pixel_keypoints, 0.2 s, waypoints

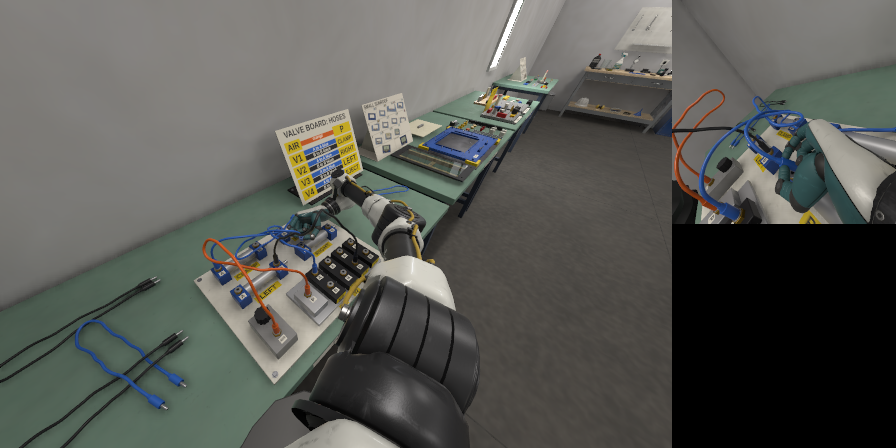R -111 49 702, -20 86 -47, -98 -16 13, 2, tips 14 34 107, 19 56 107, 7 45 62, -10 43 55, -22 42 51. Base. Head -64 40. Camera 588, 4 -75 -66

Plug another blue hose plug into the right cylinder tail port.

R473474499465523501461522499t502509496i503488492m500500500r499499500l500500500 B501500500
